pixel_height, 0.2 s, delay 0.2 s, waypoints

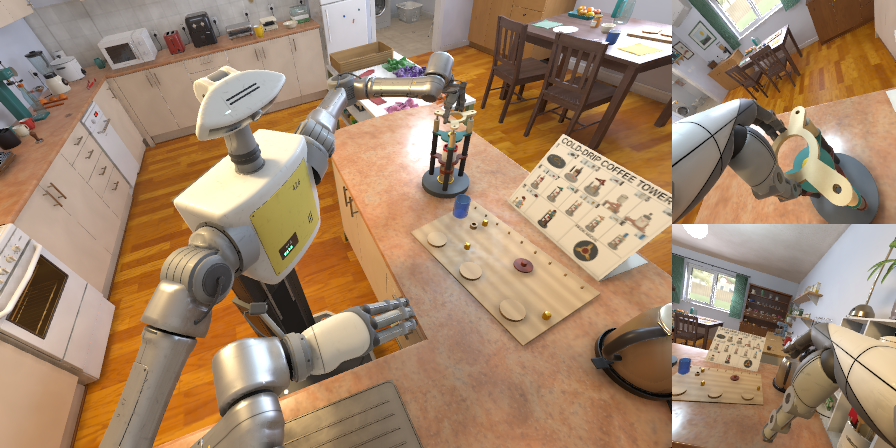R -1 511 259, 44 77 46, 85 -52 5, 104, tips 9 -10 133, 25 112 135, 7 113 135, -11 113 131. L 363 599 1107, 1 100 -1, -67 0 -74, 70, tips 12 -9 134, 25 -97 136, 7 -93 135, -11 -47 60. Base. Camera 927, -9 71 70, 99 13 0

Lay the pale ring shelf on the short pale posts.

R373319417500501500500t500500500i500500500r500500500 L451119310500501501486t499470496i499515500m500514498r500501500 B500500500
